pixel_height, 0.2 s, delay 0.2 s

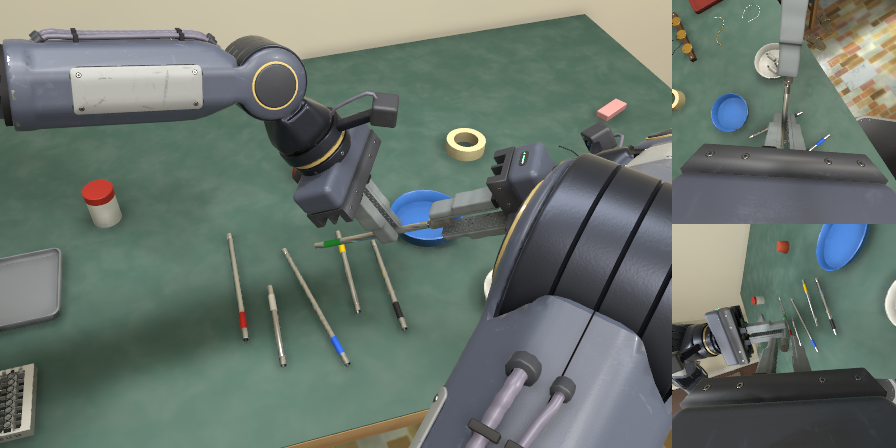R 108 484 496, -78 53 33, 53 84 -11, 19. L 46 518 519, 54 84 -4, -29 15 -95, 7. Camera 655, -1 70 71, 100 2 0

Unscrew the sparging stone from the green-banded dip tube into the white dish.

R447219170459528517481 L386226137500500500493
